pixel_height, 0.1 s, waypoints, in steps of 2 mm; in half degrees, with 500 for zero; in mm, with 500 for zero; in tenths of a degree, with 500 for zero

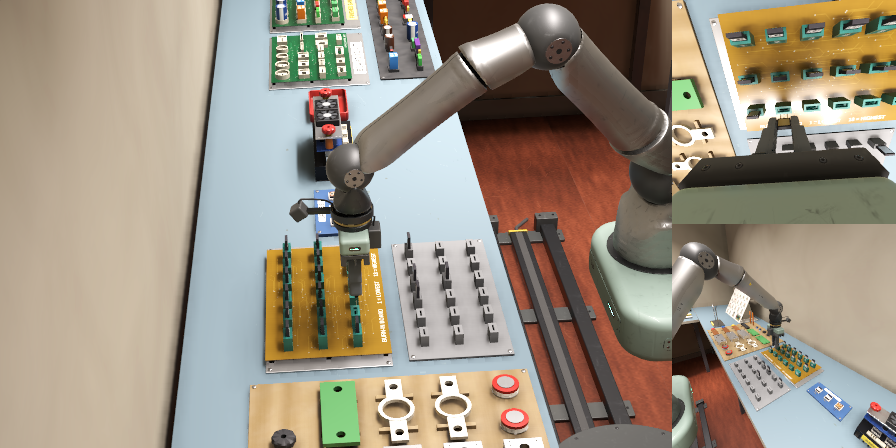R -11 1088 1538, 0 100 0, -4 0 100, 19. Base. Camera 1984, -2 53 85, 100 4 0

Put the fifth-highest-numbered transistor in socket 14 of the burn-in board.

R353285446500500501481 B500500500
